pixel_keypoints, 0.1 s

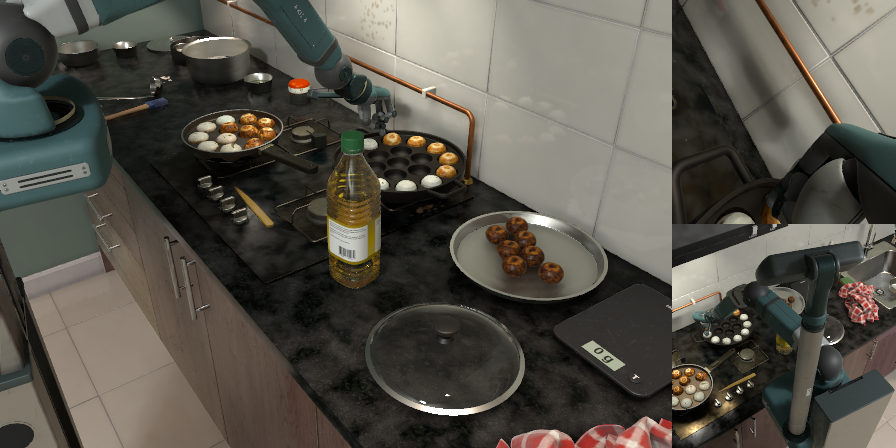R 106 -210 1459, 27 79 55, 58 -59 56, 0, tips 21 44 80, 17 47 124, 6 44 74. Base. Camera 708, -3 -84 -55

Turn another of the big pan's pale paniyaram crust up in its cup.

R532289499542364499547357499t500500500i500501500m500500500 B500500500
